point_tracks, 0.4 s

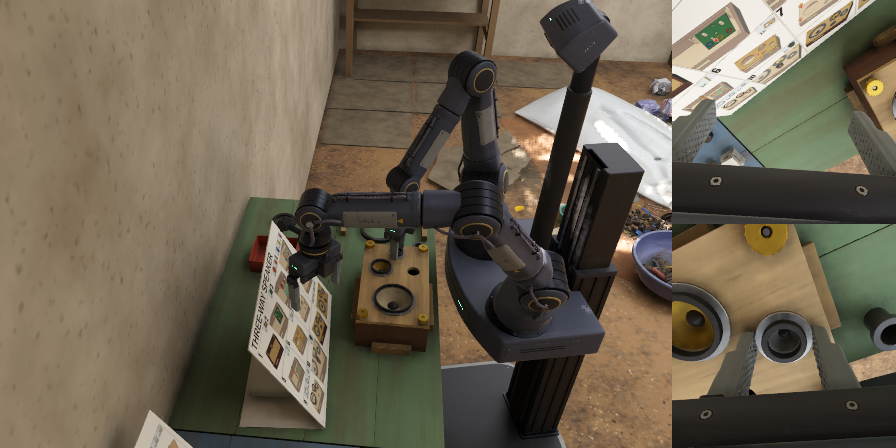R 169 71 1698, -1 79 61, 41 -56 72, 45. L -44 148 1349, -1 79 62, 72 -43 55, 108. Base. Camera 1209, 1 -79 -61
0: (399.2, 213.9, 1.625)
1: (392.2, 255.6, 1.674)
2: (400.1, 241.8, 1.721)
10: (314.0, 248.9, 1.275)
11: (335.7, 276.6, 1.384)
12: (293.0, 305.1, 1.313)
base: (0.000, 0.000, 0.000)

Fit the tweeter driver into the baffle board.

0: (399.2, 205.5, 1.615)
1: (392.0, 248.2, 1.664)
2: (400.4, 233.4, 1.714)
10: (313.9, 248.9, 1.274)
11: (335.6, 276.6, 1.384)
12: (292.8, 305.0, 1.313)
